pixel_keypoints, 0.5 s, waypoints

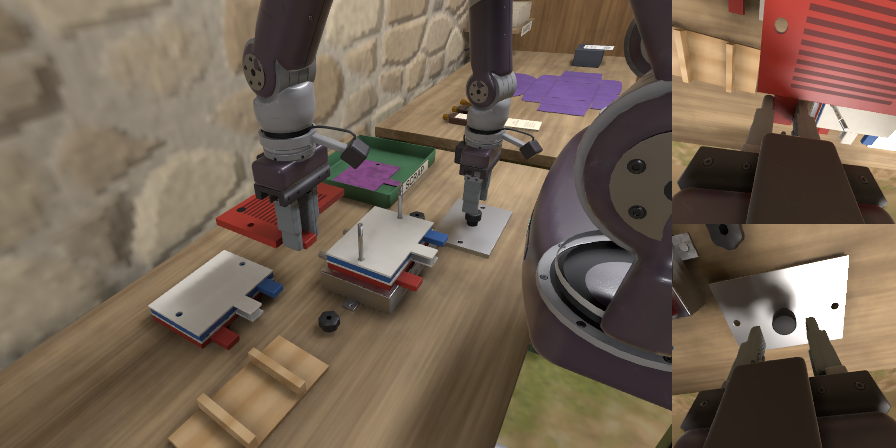R 278 -47 829, 7 83 55, 55 -49 68, 50. L -49 13 576, 6 84 54, 56 -48 68, 25. Base. Camera 1324, -6 -83 -56

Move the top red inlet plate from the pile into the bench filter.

R645379500631475500643452500 L579377560579487540572497570 B500500500
